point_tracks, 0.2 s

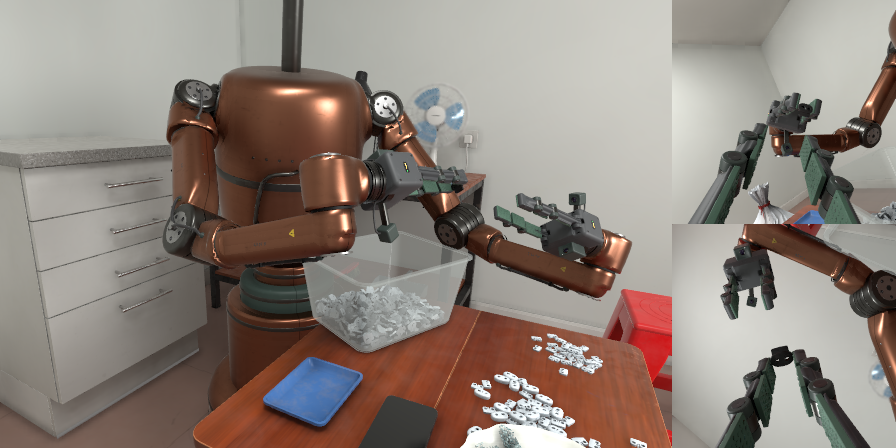R 203 -76 754, 81 -6 59, -52 39 76, 23. L 329 -26 772, -87 -30 -38, -48 38 79, 40. Camera 1022, 2 -97 -25
0: (400.3, 181.1, 0.684)
1: (457.2, 175.0, 0.738)
2: (439.7, 186.3, 0.771)
10: (558.2, 228.3, 0.817)
11: (501.3, 215.2, 0.795)
12: (528.0, 201.7, 0.748)

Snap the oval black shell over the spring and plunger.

0: (379.9, 172.0, 0.714)
1: (435.9, 187.9, 0.766)
2: (421.2, 196.6, 0.792)
10: (561.6, 231.7, 0.820)
11: (505.0, 219.1, 0.798)
12: (531.8, 205.9, 0.750)
